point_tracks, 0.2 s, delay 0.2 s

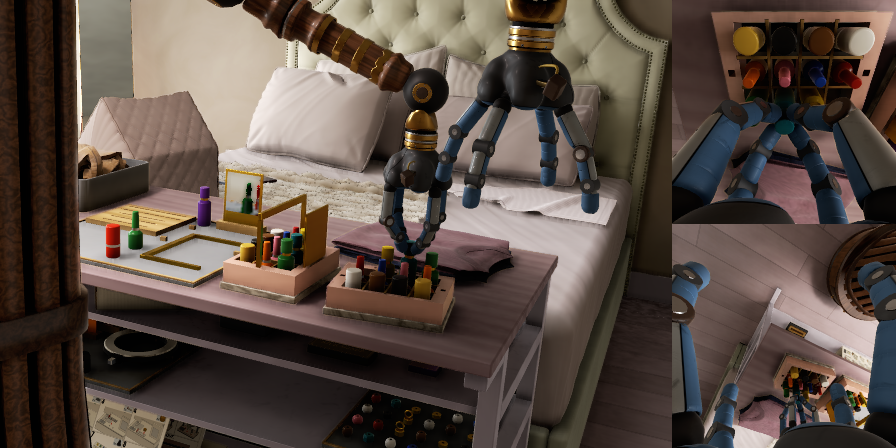R 240 -53 1121, -7 96 26, -77 -22 60, 195, tips 0 -110 179, 109 0 179, 0 109 179, -109 0 179. L 141 35 1545, -7 96 26, -87 7 -49, 16, tips 0 18 178, 17 0 179, -1 -18 178, -19 1 178. Base. Camera 553, 6 -96 -26
0: (523.1, 95.1, 1.090)
1: (587.5, 199.6, 1.056)
2: (444.6, 169.7, 1.186)
3: (0.000, -0.110, 0.179)
4: (0.109, 0.000, 0.179)
5: (0.000, 0.109, 0.179)
6: (-0.109, 0.000, 0.179)
10: (416.2, 178.9, 1.513)
11: (402.0, 242.4, 1.536)
12: (418.1, 240.8, 1.554)
13: (0.000, 0.018, 0.178)
14: (0.017, 0.000, 0.179)
15: (-0.001, -0.018, 0.178)
16: (-0.019, 0.001, 0.178)
base: (0.000, 0.000, 0.000)

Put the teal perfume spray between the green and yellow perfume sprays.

0: (523.2, 95.2, 1.090)
1: (587.6, 199.6, 1.056)
2: (444.6, 169.8, 1.186)
10: (415.4, 187.1, 1.517)
11: (404.7, 249.9, 1.543)
12: (414.3, 248.9, 1.554)
13: (0.000, 0.003, 0.169)
14: (-0.004, 0.002, 0.166)
15: (0.001, 0.003, 0.166)
16: (0.000, 0.000, 0.167)
